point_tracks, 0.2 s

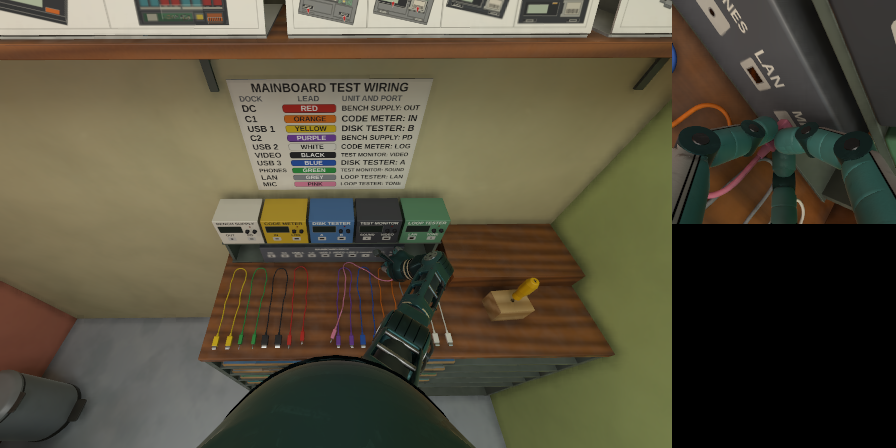R 203 118 927, 0 -12 99, 87 -49 -6, 3, tips 0 -14 152, 1 1 146, -12 7 153. Base. Head 0 50. Camera 848, 0 -64 -77
0: (401.5, 266.6, 0.808)
1: (390.1, 258.6, 0.927)
2: (396.0, 255.3, 0.926)
3: (0.000, -0.014, 0.152)
4: (0.001, 0.001, 0.146)
5: (-0.012, 0.007, 0.153)
base: (0.000, 0.000, 0.000)
head: (0.001, 0.873)

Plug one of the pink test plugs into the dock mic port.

0: (401.7, 267.2, 0.806)
1: (389.8, 259.4, 0.926)
2: (396.6, 255.6, 0.925)
3: (0.000, -0.016, 0.152)
4: (0.003, 0.002, 0.146)
5: (-0.014, 0.008, 0.153)
head: (0.000, 0.871)
